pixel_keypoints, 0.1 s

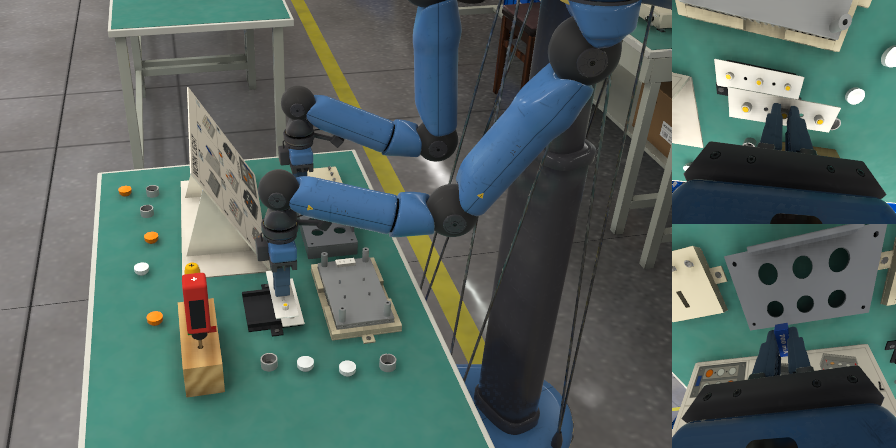R -84 -80 1900, -1 82 57, 20 56 -81, 16. L -107 124 1602, -2 83 56, 21 55 -81, 12. Base. Camera 1089, 1 -83 -56

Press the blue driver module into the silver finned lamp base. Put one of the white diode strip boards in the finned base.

R472397478472462475474469482 L444517500446597502444586499 B500500500
